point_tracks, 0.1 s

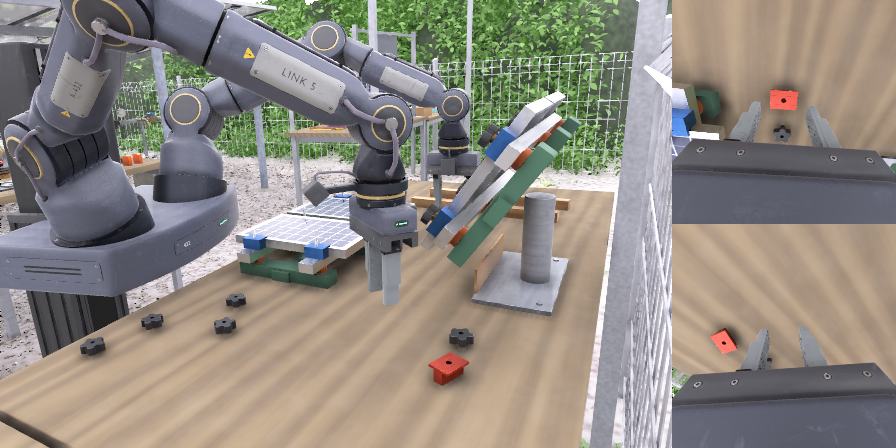R 64 87 675, 5 96 28, -36 -25 90, 37. L 267 -44 1137, 5 96 28, 88 9 -46, 56. Base. Camera 362, -5 -96 -29
0: (379.9, 201.7, 0.641)
1: (391.6, 295.5, 0.650)
2: (373.1, 280.1, 0.701)
10: (452.6, 151.5, 1.103)
11: (468.8, 205.1, 1.120)
12: (435.6, 202.8, 1.155)
base: (0.000, 0.000, 0.000)

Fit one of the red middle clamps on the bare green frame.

0: (412.6, 212.2, 0.597)
1: (427.6, 311.9, 0.607)
2: (399.6, 295.6, 0.655)
10: (452.7, 151.3, 1.103)
11: (468.9, 205.0, 1.119)
12: (435.6, 202.7, 1.155)
